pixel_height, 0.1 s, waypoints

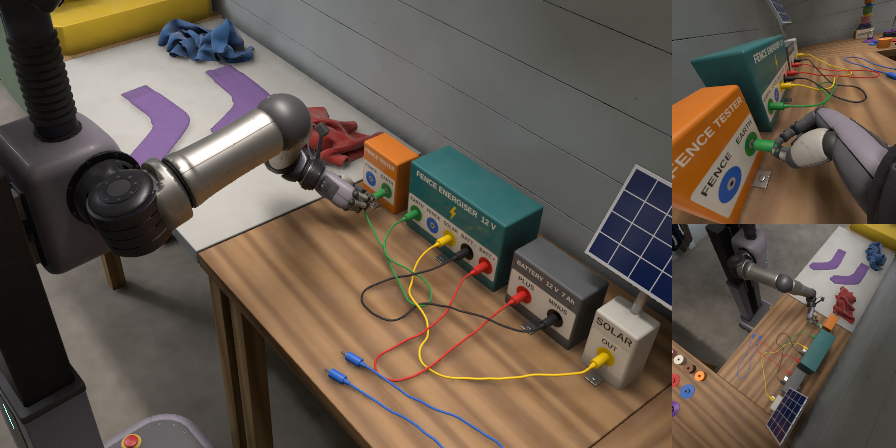R 71 922 1226, 73 54 42, 46 7 -89, 0, tips 10 35 103, 13 48 106, 5 37 60, -9 34 53. Base. Camera 974, 0 63 78, 100 0 0

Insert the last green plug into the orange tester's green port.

R375191053503503500501t506521490i506474486m500500498r500500498 B500500500
